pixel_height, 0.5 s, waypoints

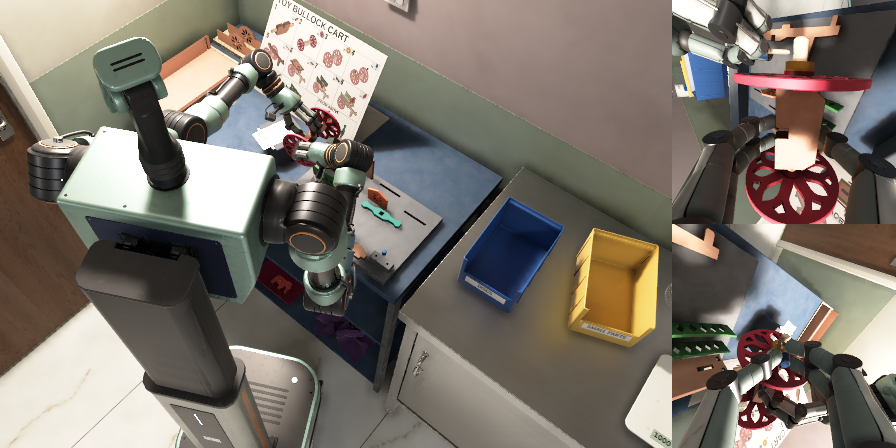R -81 1160 997, -54 63 56, -77 -63 -3, 4, tips 0 -11 145, 12 9 144, -12 12 147. L -62 1173 1087, 62 70 -37, -59 72 37, 42, tips 0 44 146, 12 -15 146, -12 -15 146. Base. Camera 1367, 0 83 56, 100 0 0

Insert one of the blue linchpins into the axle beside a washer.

R301155201500502500496t500503499i500500500m500494498 L311133194500500500486t500477496i500517493m500517493 B500500500
